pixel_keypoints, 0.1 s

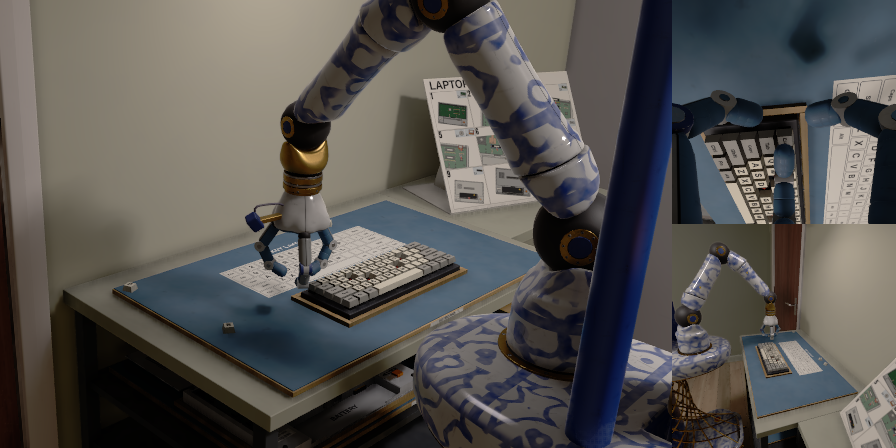R -61 87 1370, -6 93 36, -20 -37 91, 37, tips 0 -27 133, 23 13 132, -23 14 132. Base. Camera 635, 6 -93 -36

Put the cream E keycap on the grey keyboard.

R449481483455599488436579479t500500500i500500500m500500500 B500500500
